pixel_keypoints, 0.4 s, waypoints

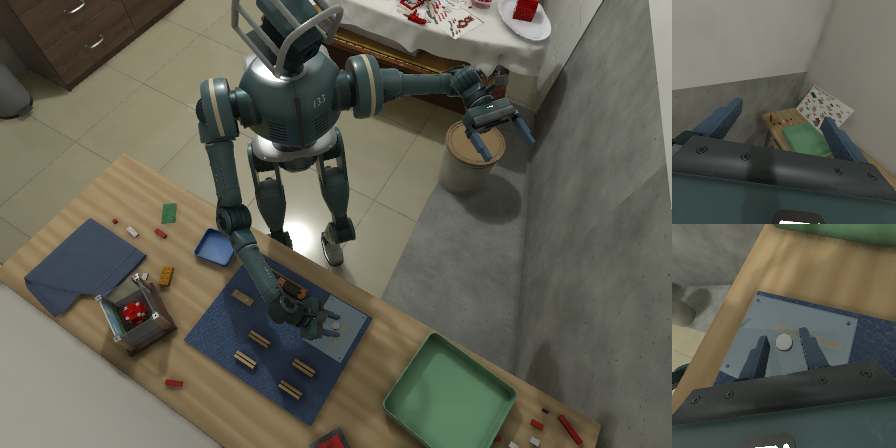R -2 308 1281, 70 36 61, -2 87 -49, 42. L 408 -179 999, 38 87 -32, -92 33 -20, 110. Base. Camera 1308, 1 -48 -88

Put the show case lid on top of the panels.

R469637500499644493498655507 B500500500
